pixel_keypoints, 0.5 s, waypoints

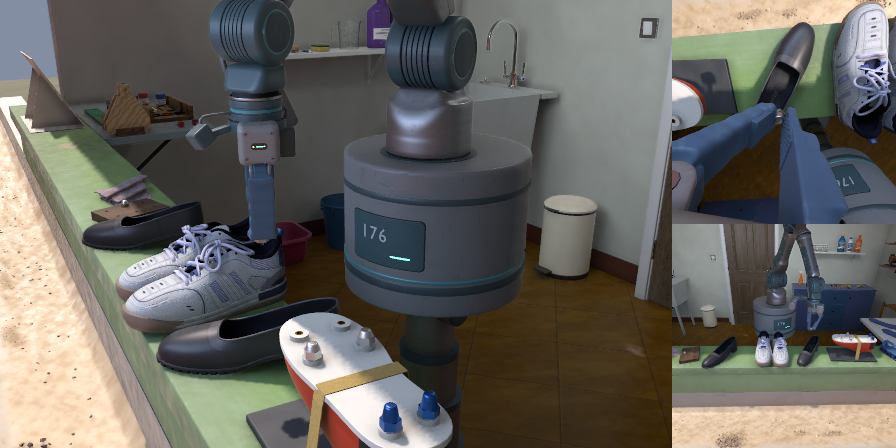R -95 9 860, 1 94 34, -14 -33 93, 12. Base. Camera 470, -1 -95 -33

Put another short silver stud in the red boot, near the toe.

R483403349491565360478553353 B500500500
